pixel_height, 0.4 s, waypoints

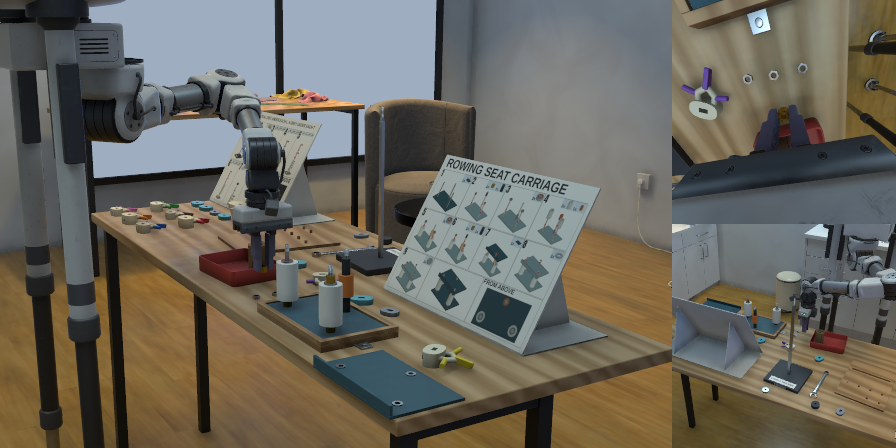R -145 486 1741, 0 100 -1, -87 -1 -50, 15. Base. Camera 539, 0 23 97, 100 0 0

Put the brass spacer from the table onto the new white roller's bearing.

R264221144501500500493 B500500500
